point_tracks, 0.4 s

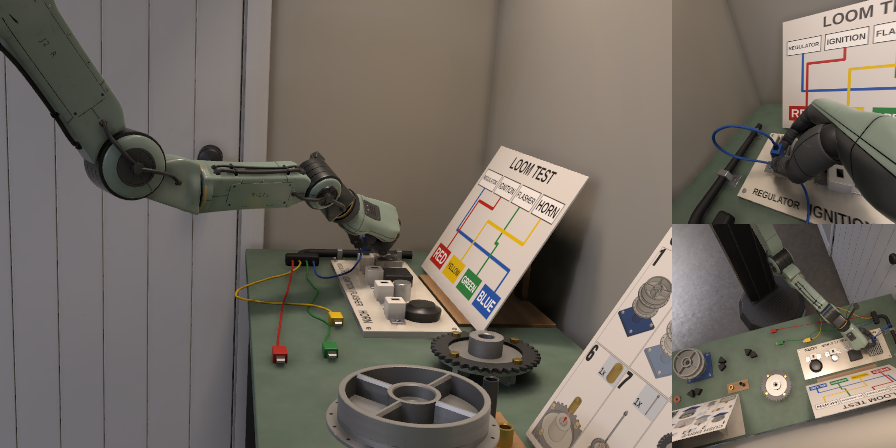R 63 37 1606, -11 54 84, 99 -1 13, 5, tips 22 39 148, 22 73 150, 8 54 76, -14 52 67. Base. Camera 431, 5 -98 -20
0: (375.7, 208.2, 1.505)
1: (360.6, 241.6, 1.604)
2: (373.0, 241.4, 1.607)
3: (0.022, 0.039, 0.148)
4: (0.022, 0.073, 0.150)
5: (0.008, 0.054, 0.076)
6: (-0.014, 0.052, 0.067)
base: (0.000, 0.000, 0.000)

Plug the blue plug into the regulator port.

0: (374.5, 214.7, 1.509)
1: (360.5, 247.1, 1.609)
2: (370.4, 246.9, 1.612)
3: (0.024, 0.060, 0.141)
4: (0.025, 0.051, 0.142)
5: (0.008, 0.054, 0.075)
